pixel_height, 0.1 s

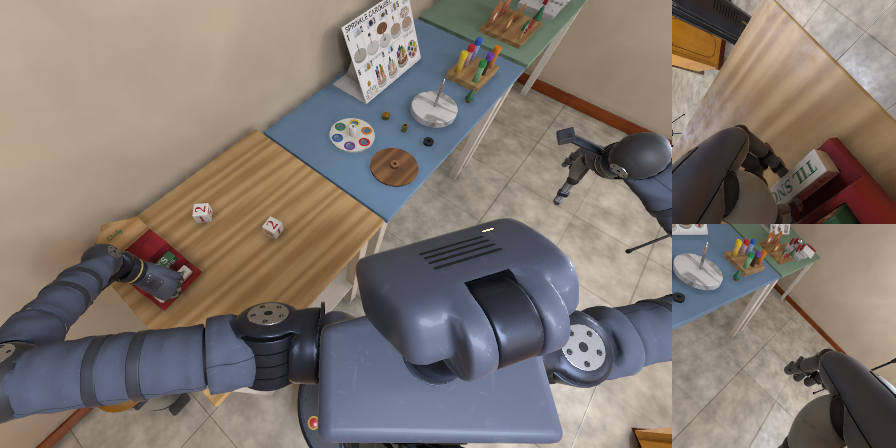R 527 578 438, 0 100 0, 51 0 86, 96, tips 15 -12 123, 21 106 124, 4 106 125, -13 107 122, -28 104 102. L -435 856 284, -11 89 44, -78 -35 51, 12, tips 15 -28 124, 15 -65 126, 7 -46 62, -10 -43 56, -22 -41 51. Base. Camera 906, 1 87 49, 100 -2 0

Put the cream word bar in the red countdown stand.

R563180328 L172283048497500502488t501492498i501509498m500500500r500500500l501500500 B500500500
